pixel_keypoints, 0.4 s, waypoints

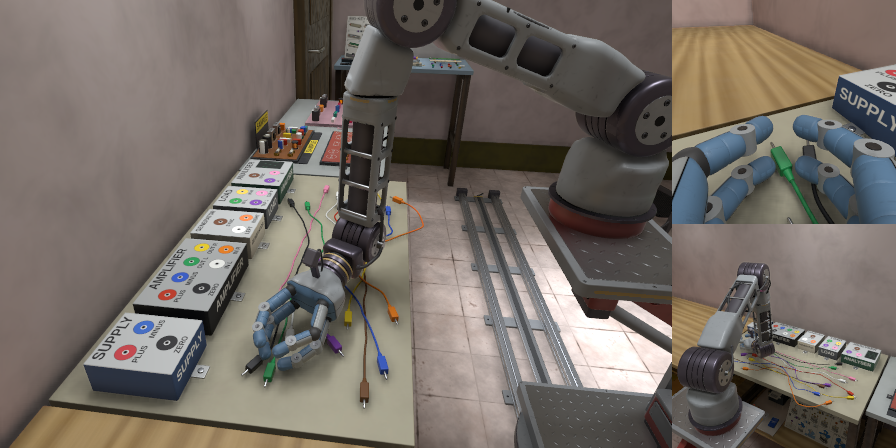R -90 183 641, -52 64 -56, -84 -31 44, 15, tips 18 -16 146, 18 15 146, -18 16 146, -18 -15 146. Base. Camera 514, 2 -87 -49

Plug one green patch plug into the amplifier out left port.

R482596499445692504432682498t500505500i500494500m500496501r500506500 B500500500
